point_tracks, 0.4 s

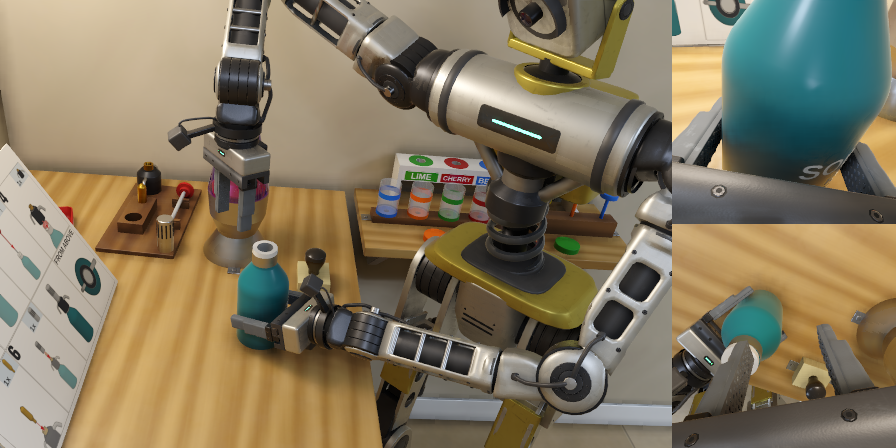R -158 -16 978, -12 86 50, -62 -46 63, 54. L -132 138 1052, -86 -14 49, 50 -40 77, 82. Base. Camera 728, 11 -85 -52
0: (235.7, 140.4, 0.918)
1: (245.1, 223.6, 0.955)
2: (219.8, 201.7, 1.002)
10: (316.3, 322.1, 0.993)
11: (272.8, 291.7, 1.091)
12: (235.8, 322.6, 1.013)
base: (0.000, 0.000, 0.000)

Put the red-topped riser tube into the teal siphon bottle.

0: (175.0, 127.5, 0.966)
1: (186.8, 207.0, 1.004)
2: (158.1, 188.6, 1.042)
10: (316.5, 321.9, 0.992)
11: (270.9, 293.1, 1.086)
12: (238.2, 320.4, 1.017)
